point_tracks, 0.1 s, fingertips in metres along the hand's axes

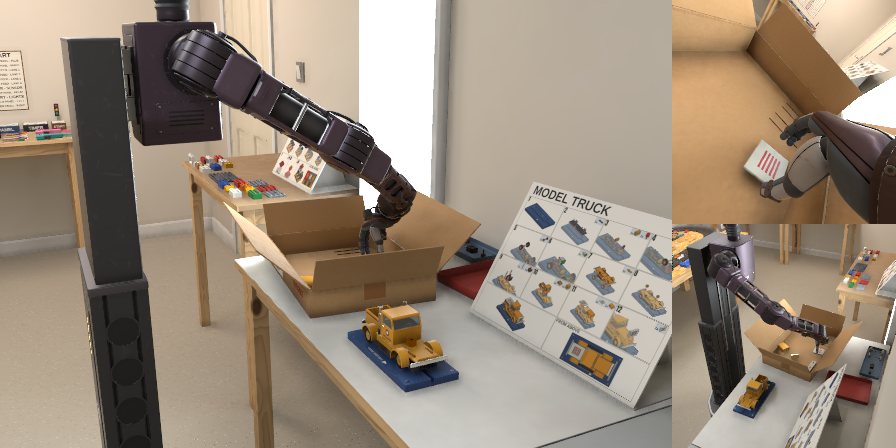R 89 74 1654, 1 96 27, -45 -24 86, 59, tips 12 4 104, 20 75 105, 5 75 105, -8 34 55, -18 33 50. Base. Camera 575, -1 -96 -28
0: (371.5, 205.8, 1.621)
1: (379.4, 257.9, 1.620)
2: (363.4, 248.9, 1.688)
3 thumb: (0.012, 0.004, 0.104)
4 index: (0.020, 0.075, 0.105)
5 middle: (0.005, 0.075, 0.105)
6 ring: (-0.008, 0.034, 0.055)
7 little: (-0.018, 0.033, 0.050)
base: (0.000, 0.000, 0.000)

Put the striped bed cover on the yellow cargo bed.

0: (371.5, 210.4, 1.622)
1: (379.4, 262.4, 1.622)
2: (363.5, 253.1, 1.689)
6 ring: (-0.008, 0.034, 0.056)
7 little: (-0.018, 0.033, 0.049)
